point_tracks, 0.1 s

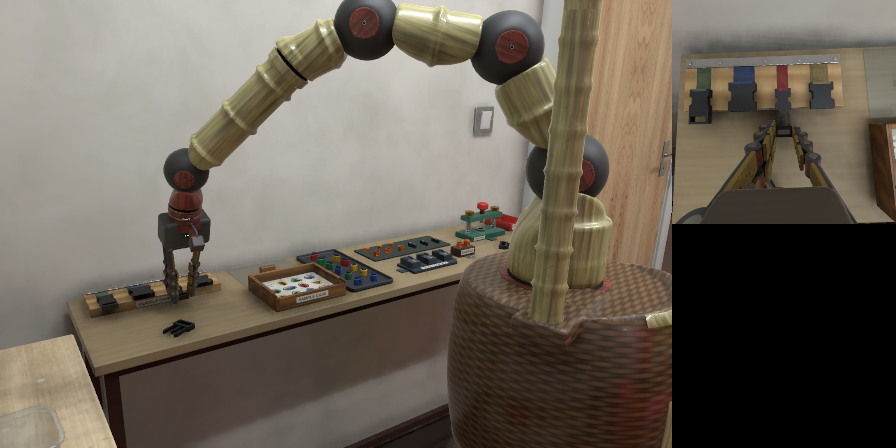R -326 136 1143, -18 85 50, 83 -14 53, 26. Base. Camera 487, 1 -96 -27
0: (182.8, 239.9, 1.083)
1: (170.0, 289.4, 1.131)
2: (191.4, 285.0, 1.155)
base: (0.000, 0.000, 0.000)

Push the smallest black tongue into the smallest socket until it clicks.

0: (181.6, 238.5, 1.088)
1: (174.7, 286.6, 1.143)
2: (184.5, 284.6, 1.154)
